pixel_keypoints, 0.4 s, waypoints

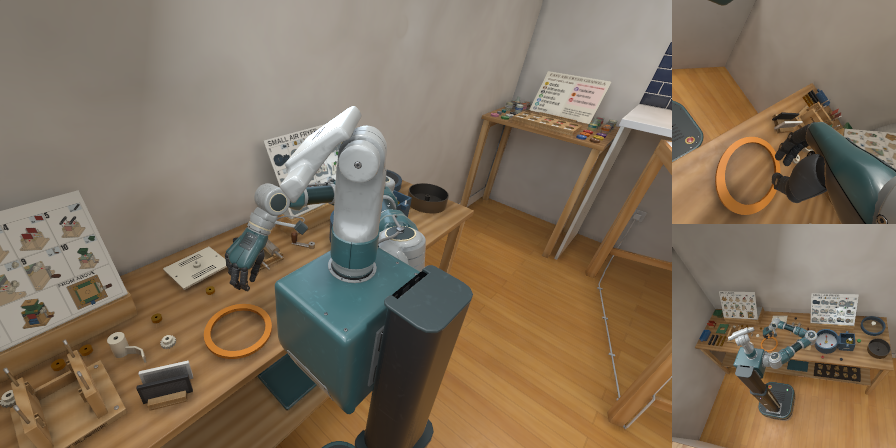R -225 148 907, -16 79 59, -46 47 -75, 16, tips 15 31 124, 24 62 125, 6 62 125, -10 40 66, -22 39 59. Base. Camera 815, 5 -83 -55

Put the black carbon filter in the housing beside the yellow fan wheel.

R361580377365626386358649370t500500500i500500500m500500500r500500500l500500500 B500500500
